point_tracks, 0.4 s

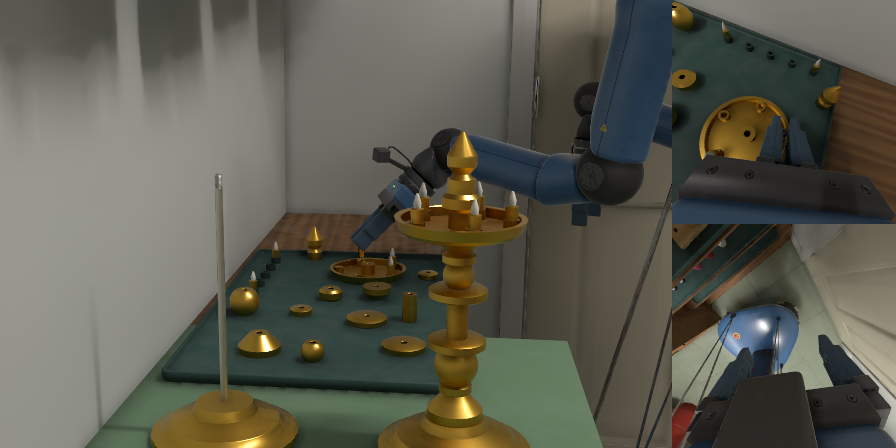R 495 -18 1834, 0 98 22, 49 -19 85, 94. L 44 27 1647, -70 71 9, -9 -22 97, 11. Base. Camera 1230, 0 -98 -22
0: (589.4, 153.3, 1.808)
1: (577.8, 219.1, 1.786)
2: (593.1, 208.5, 1.883)
10: (408.2, 190.4, 1.636)
11: (359.1, 236.3, 1.662)
12: (361.2, 240.6, 1.632)
base: (0.000, 0.000, 0.000)

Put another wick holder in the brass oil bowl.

0: (589.5, 153.2, 1.808)
1: (578.0, 219.0, 1.786)
2: (593.2, 208.4, 1.883)
10: (406.9, 195.6, 1.637)
11: (358.1, 242.1, 1.658)
12: (359.5, 244.9, 1.638)
